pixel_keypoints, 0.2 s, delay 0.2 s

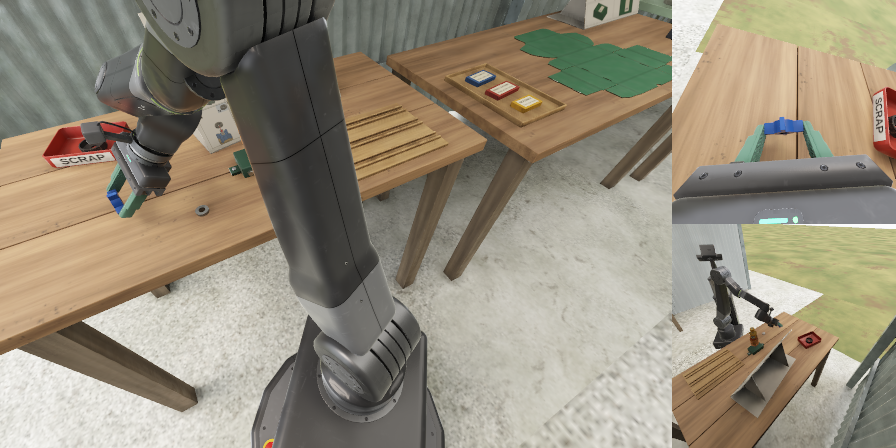R -415 -47 592, -67 62 41, -57 -78 26, 53. Base. Head 11 51. Camera 1303, 0 -63 -78

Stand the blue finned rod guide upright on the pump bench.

R320425529276499467276462491 B500500500
